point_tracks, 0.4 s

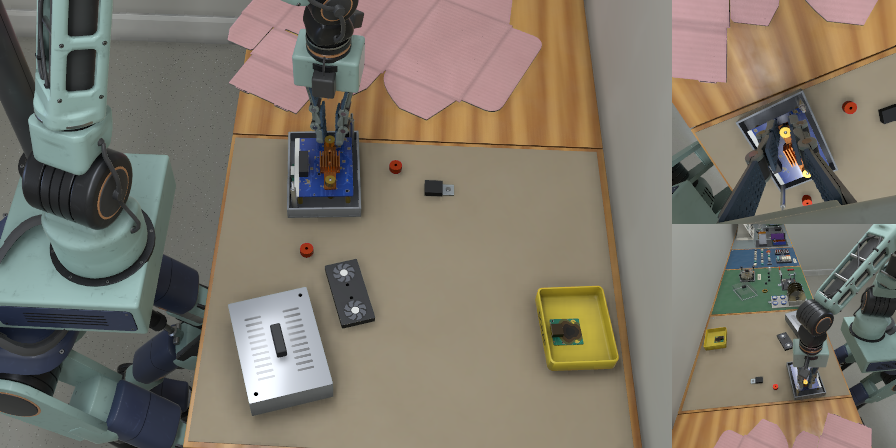R -8 -146 1451, 1 57 82, 98 14 -11, 16. Base. Camera 1176, -1 -57 -82
0: (328.5, 75.6, 1.353)
1: (318.3, 127.8, 1.453)
2: (341.0, 130.8, 1.449)
base: (0.000, 0.000, 0.000)

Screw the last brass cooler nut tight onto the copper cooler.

0: (331.3, 77.8, 1.351)
1: (325.0, 124.9, 1.458)
2: (340.1, 137.2, 1.443)
